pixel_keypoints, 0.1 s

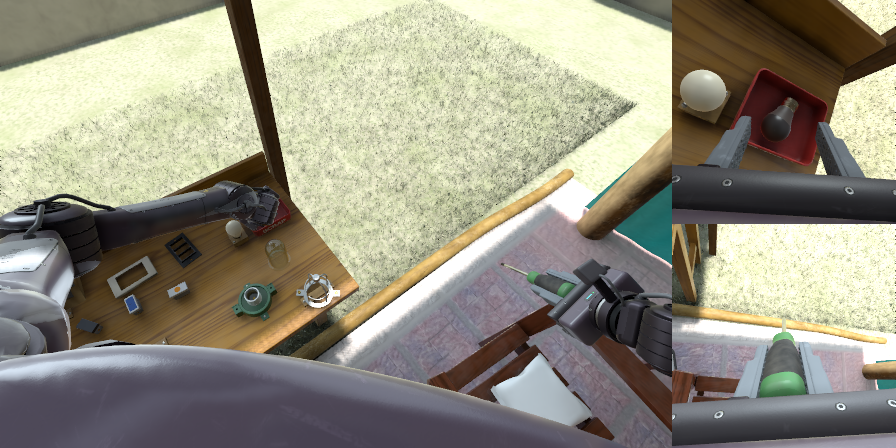R 378 107 559, -6 -13 99, 68 -73 -5, 29. L -221 -46 893, -26 -5 96, 57 -81 11, 64. Base. Head 11 57. Camera 842, 0 -54 -84

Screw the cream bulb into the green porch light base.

R770627499705593498712582501 L422474499428456499415495500 B500500500
